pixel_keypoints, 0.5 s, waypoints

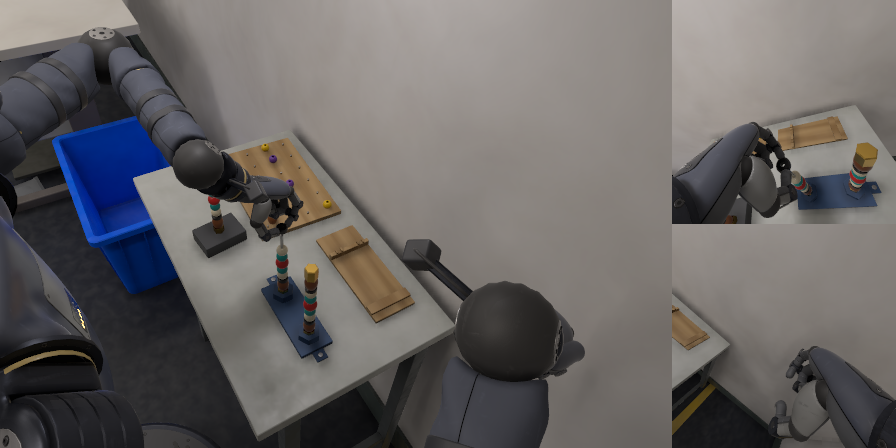R 184 155 565, -6 67 74, 78 -43 45, 21, tips 16 22 106, 17 73 107, 6 44 74, -10 40 66, -22 39 59. L -97 14 911, 14 78 61, -66 53 -53, 8, tips 18 -30 106, 18 -62 108, 6 -45 65, -10 -42 58, -22 -41 52. Base. Camera 895, 6 -67 -74

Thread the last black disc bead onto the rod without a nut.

R700616500651718502673691498t500501500i501500500m500500499r500500499l501499500 L432451533441535532450525528t500498499i500504498m500500500r500500500l500500500
